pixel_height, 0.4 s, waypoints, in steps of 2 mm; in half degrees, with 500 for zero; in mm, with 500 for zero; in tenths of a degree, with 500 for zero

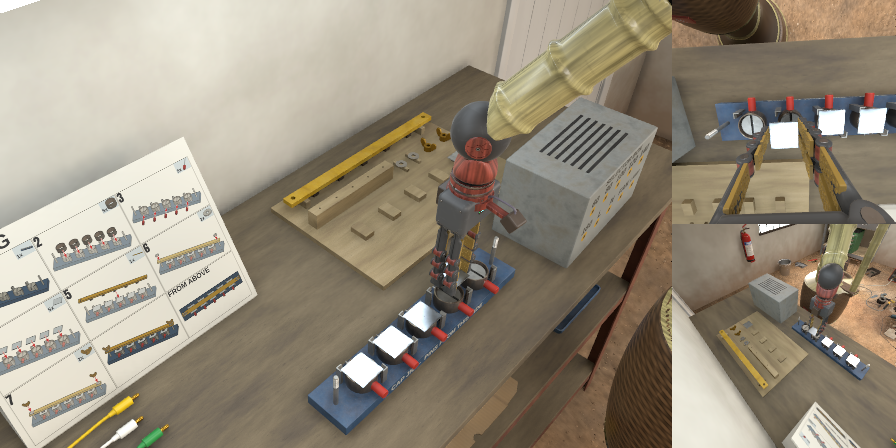R 196 804 768, -1 100 1, -70 0 -71, 45. Base. Camera 1740, 0 67 74, 100 0 0

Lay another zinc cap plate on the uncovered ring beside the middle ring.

R454277468499500500491 B500500500
